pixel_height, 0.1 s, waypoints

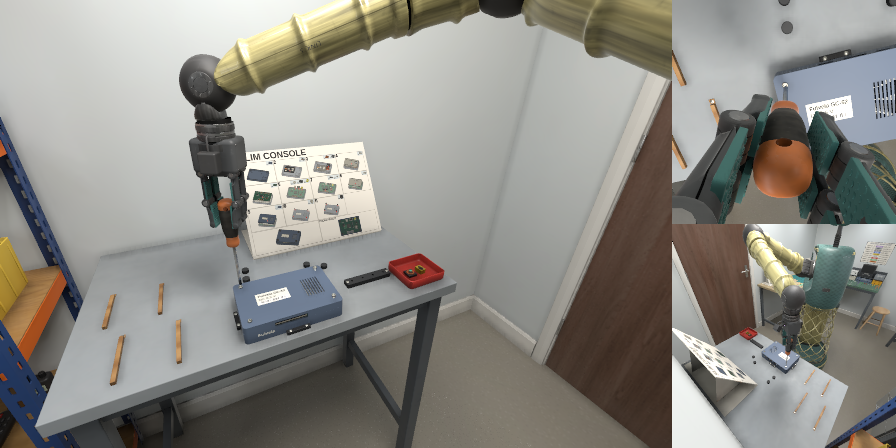R -207 250 546, 0 100 -1, 100 0 -10, 30. Base. Camera 472, 0 44 90, 100 -1 0

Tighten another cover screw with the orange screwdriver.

R228213221500448500492 B500500500
